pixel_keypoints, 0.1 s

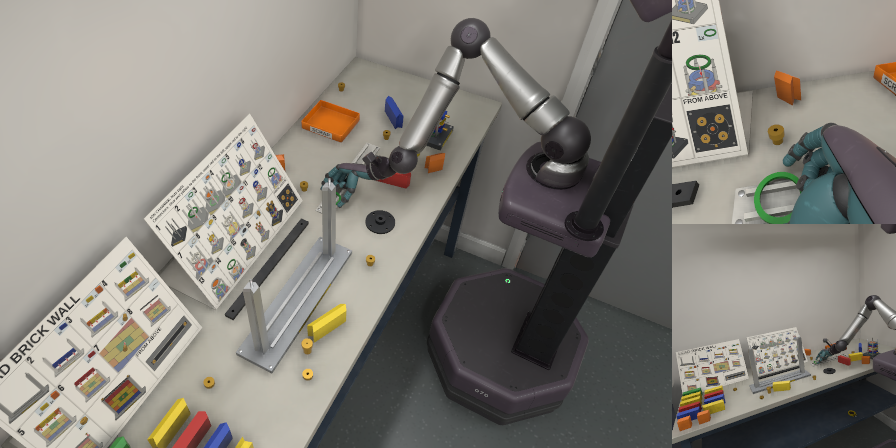R -10 -83 1693, -55 78 29, -61 -62 50, 42, tips 15 8 124, 15 86 125, 6 44 74, -10 40 66, -21 39 60. Base. Camera 1258, 0 -65 -76

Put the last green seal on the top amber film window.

R519408504503469503488448505t500500500i500500500m500500500r500500500l500500500
